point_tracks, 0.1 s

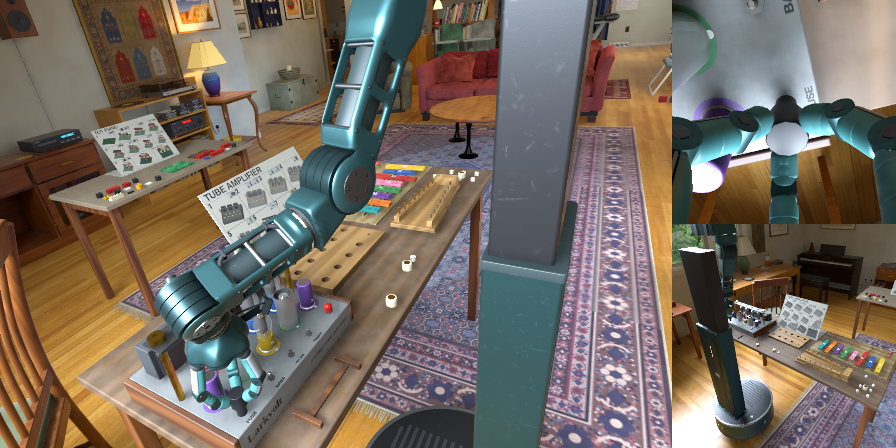R -163 273 659, 13 88 45, 23 42 -88, 21, tips 0 -16 152, 17 10 151, -17 10 152. Base. Camera 627, -12 -88 -45
0: (215.5, 334.9, 0.605)
1: (234.8, 380.9, 0.677)
2: (235.2, 400.6, 0.641)
3: (0.000, -0.016, 0.152)
4: (0.017, 0.010, 0.151)
5: (-0.017, 0.010, 0.152)
base: (0.000, 0.000, 0.000)

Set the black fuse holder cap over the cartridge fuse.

0: (216.4, 334.8, 0.605)
1: (239.1, 384.1, 0.670)
2: (232.4, 397.3, 0.648)
3: (0.000, 0.002, 0.142)
4: (-0.009, -0.003, 0.135)
5: (0.010, -0.002, 0.134)
